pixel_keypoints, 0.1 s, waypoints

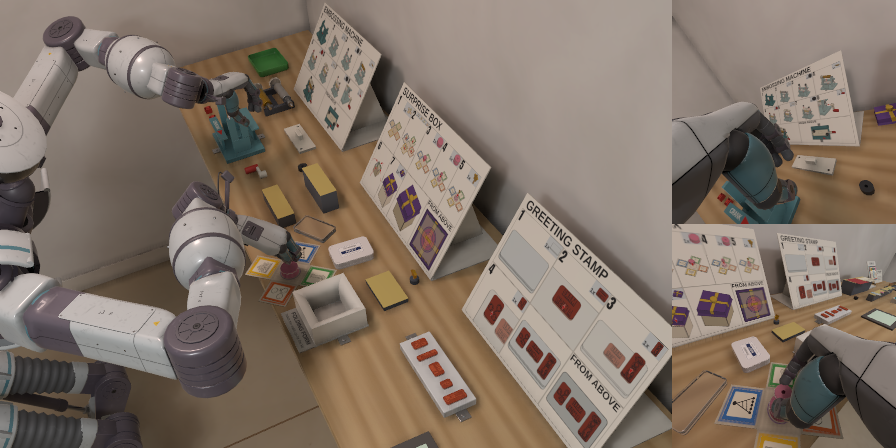R -114 71 1654, 34 44 83, 84 26 -48, 11, tips 21 35 153, 24 78 154, 9 56 78. L -231 -303 1918, 35 53 77, -38 83 -40, 29, tips 20 -28 153, 33 -76 155, 10 -78 156. Camera 2011, -12 -76 -64

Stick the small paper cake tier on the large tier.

R428513502446544500454548503t501512497i502489497m500500500 L392285500410340500417322498t500500500i500500500m500500500
